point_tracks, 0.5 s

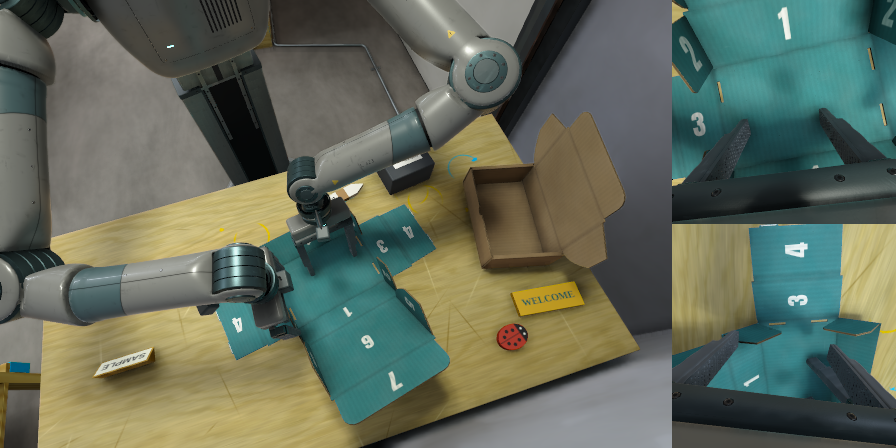R -105 159 749, 12 35 93, -29 -88 37, 128. L -10 86 861, 18 65 74, -91 40 -13, 100. Base. Camera 836, -5 -41 -91
0: (267.8, 289.1, 0.637)
1: (293.5, 334.6, 0.721)
2: (276.8, 266.4, 0.776)
10: (320.6, 226.9, 0.772)
11: (308.2, 269.3, 0.853)
12: (353.5, 248.7, 0.869)
base: (0.000, 0.000, 0.000)

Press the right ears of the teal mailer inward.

0: (240.9, 283.6, 0.658)
1: (282.3, 311.7, 0.759)
2: (252.3, 250.9, 0.789)
10: (321.5, 229.7, 0.784)
11: (309.1, 271.2, 0.865)
12: (353.8, 250.5, 0.881)
